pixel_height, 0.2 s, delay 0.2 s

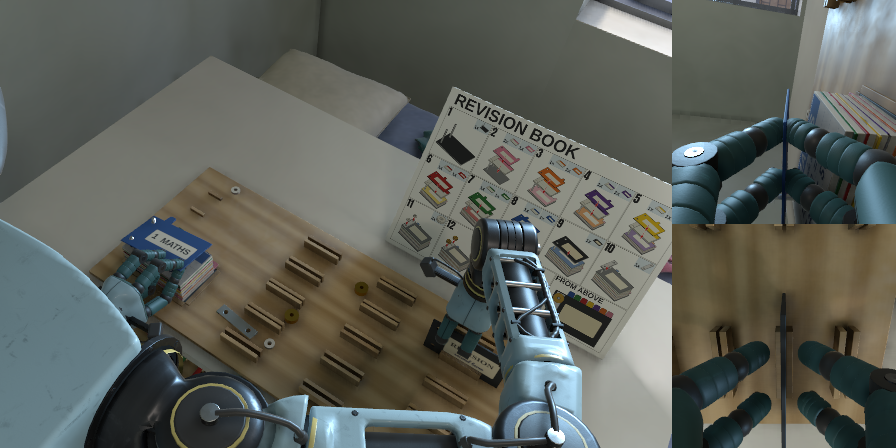R 264 813 473, 0 100 -1, 54 1 84, 16, tips 19 -16 131, 19 16 131, -19 17 131, -19 -16 131. L -187 809 575, 52 8 85, 7 99 -14, 0, tips 19 6 129, 19 -5 130, -19 -5 131, -19 6 130. Base. Camera 897, 7 77 64, 100 -9 0

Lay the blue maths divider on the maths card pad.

R458336080500500500500i500500500r500499500 L167262089496499498500t500479487i500532476m500534475r500467476 B500500500
